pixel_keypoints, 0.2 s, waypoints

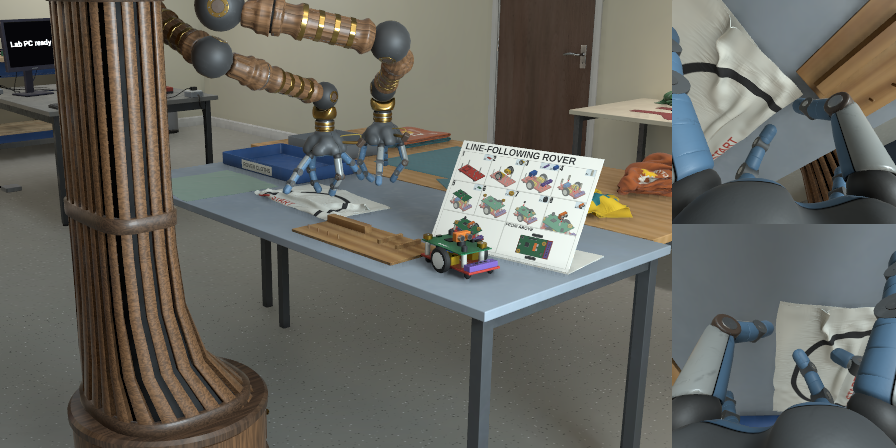R 147 -150 2730, 0 96 27, -99 -3 12, 47, tips 0 -34 179, 146 0 157, 0 33 179, -146 0 157. L -33 -107 2603, 0 96 27, 64 20 -74, 42, tips 0 31 179, 146 0 157, 0 -31 179, -146 0 157. Base. Camera 1467, -1 -96 -27

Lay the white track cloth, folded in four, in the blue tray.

R545381497556438495533436500t500499500i501500500m500501500r500500500 L488401503494461504483456502t500500500i500500500m500500500r500500500 B500500500
